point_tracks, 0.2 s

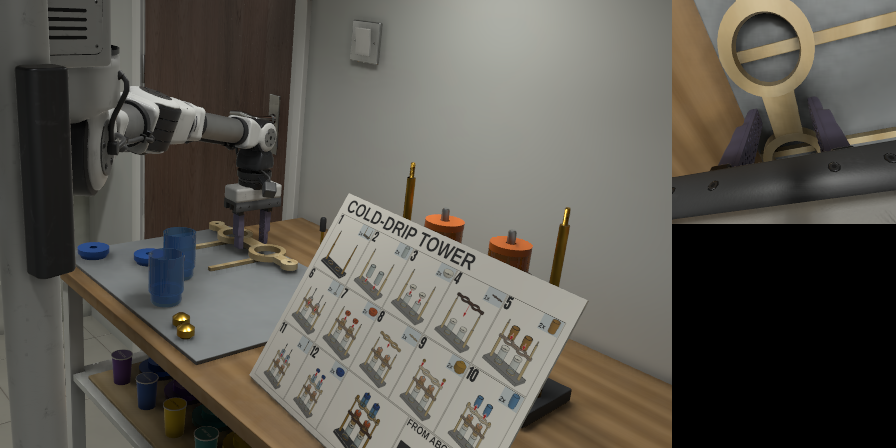R -178 34 1561, -8 95 30, -76 13 -63, 50. Base. Camera 548, 8 -95 -30
0: (252.8, 183.8, 1.525)
1: (263.8, 236.9, 1.583)
2: (235.9, 241.7, 1.539)
base: (0.000, 0.000, 0.000)

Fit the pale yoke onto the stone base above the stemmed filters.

0: (252.7, 186.7, 1.527)
1: (263.7, 239.5, 1.585)
2: (235.8, 244.5, 1.541)
